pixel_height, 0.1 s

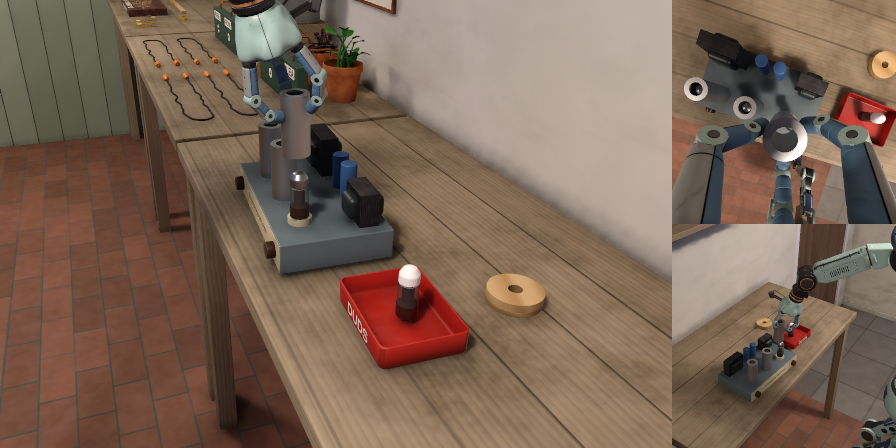R -58 267 849, 28 94 21, 19 16 -97, 37, tips 0 -27 145, 25 14 145, -21 11 145. Base. Camera 502, 1 47 88, 100 -2 0

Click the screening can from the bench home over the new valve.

R294114228499503500485t500523490i474480484m524485486 B500500500
